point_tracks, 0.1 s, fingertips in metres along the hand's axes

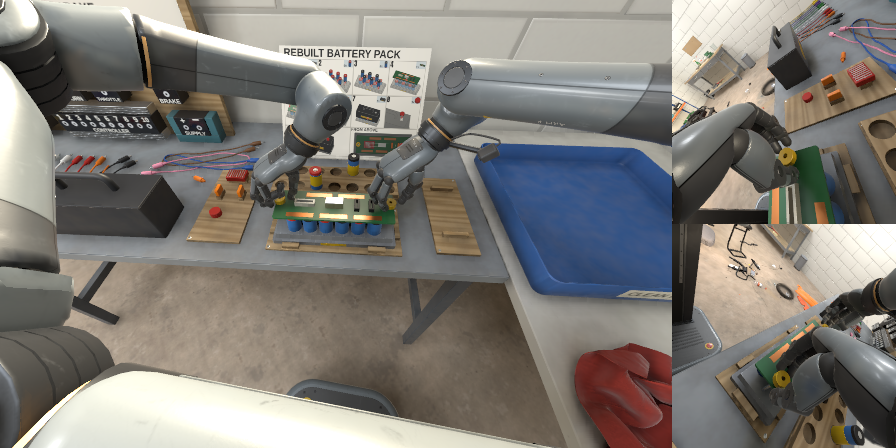R 124 -50 532, 0 61 79, -96 21 -16, 25, tips 17 27 123, 25 69 125, 6 69 124, -13 42 57. L -123 -61 543, 0 63 78, 96 -21 17, 29, tips 16 -24 124, 26 -70 124, 6 -70 124, -13 -40 63. Base. Head 9 52. Camera 496, 0 -62 -78
0: (404.8, 153.1, 0.438)
1: (402.3, 197.7, 0.536)
2: (382.8, 201.8, 0.529)
3 thumb: (0.017, 0.027, 0.123)
4 index: (0.025, 0.069, 0.125)
5 middle: (0.006, 0.069, 0.124)
6 ring: (-0.013, 0.042, 0.057)
10: (267.0, 148.0, 0.450)
11: (290.1, 193.1, 0.547)
12: (267.5, 197.4, 0.539)
13 thumb: (0.016, -0.024, 0.124)
14 index: (0.026, -0.070, 0.124)
15 middle: (0.006, -0.070, 0.124)
16 ring: (-0.013, -0.040, 0.063)
base: (0.000, 0.000, 0.000)
head: (0.158, 0.901)

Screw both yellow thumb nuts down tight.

0: (403.7, 152.9, 0.438)
1: (398.2, 194.8, 0.542)
2: (384.9, 205.0, 0.523)
4 index: (0.025, 0.067, 0.124)
6 ring: (-0.014, 0.042, 0.056)
10: (266.3, 148.2, 0.450)
11: (287.8, 190.1, 0.553)
12: (268.9, 200.8, 0.533)
13 thumb: (0.016, -0.023, 0.124)
14 index: (0.025, -0.070, 0.124)
15 middle: (0.006, -0.069, 0.124)
16 ring: (-0.013, -0.040, 0.066)
